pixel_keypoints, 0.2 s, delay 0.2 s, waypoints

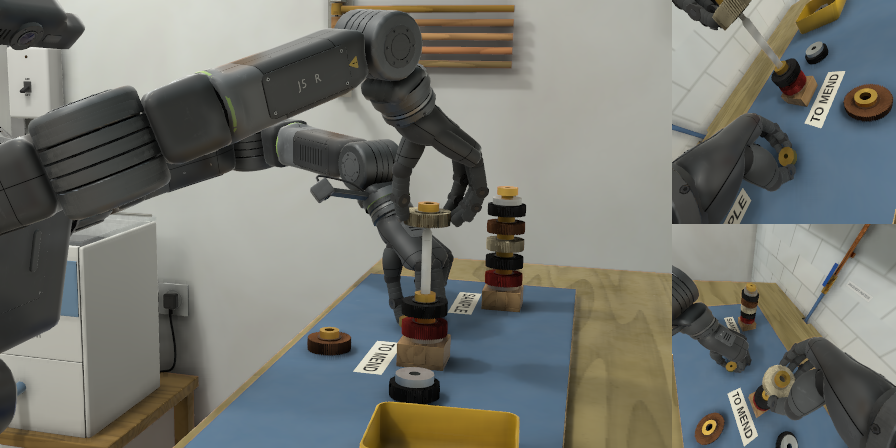R 107 -17 1036, -12 90 42, 92 -5 39, 47, tips 16 16 124, 21 78 125, 4 77 125, -12 71 121, -28 73 109. L 100 125 1199, -1 98 18, -62 -14 77, 21, tips 13 -28 124, 23 -64 125, 6 -64 125, -10 -43 56, -22 -42 51. Camera 1233, 1 -98 -18

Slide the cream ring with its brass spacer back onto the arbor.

R608370505570516507609512502t501515498i500491499m500495499r500500500l500500500 L575509500567636495579643505t503485496i499511497m501504499r500500500l501501500
